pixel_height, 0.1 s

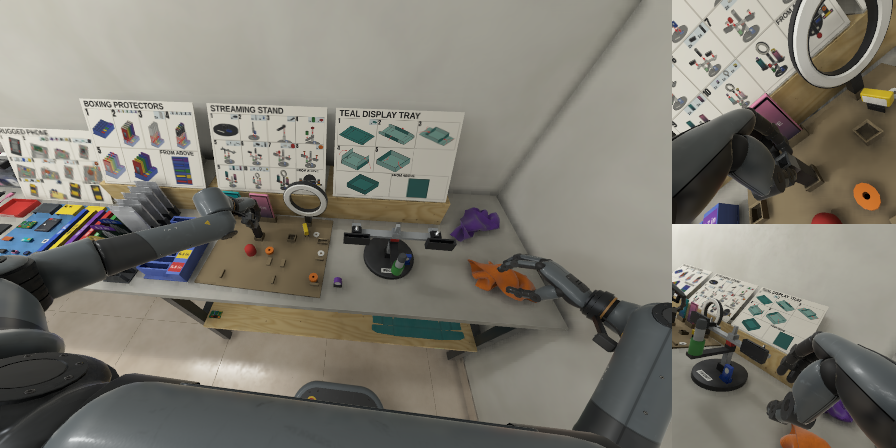R 441 526 260, -46 81 37, -19 -49 85, 36, tips 17 20 124, 26 73 125, 6 73 125, -15 73 121. L -293 606 517, 0 100 0, -13 0 -99, 16, tips 16 -31 123, 25 -63 124, 6 -63 124, -13 -40 60. Head 6 50. Camera 709, 0 77 64, 100 0 0

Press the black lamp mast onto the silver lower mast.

R508278182500500500501t500500500i500500500m500500500r500500500 L253221102500500500485t505465483i498519492m500518491r500499498
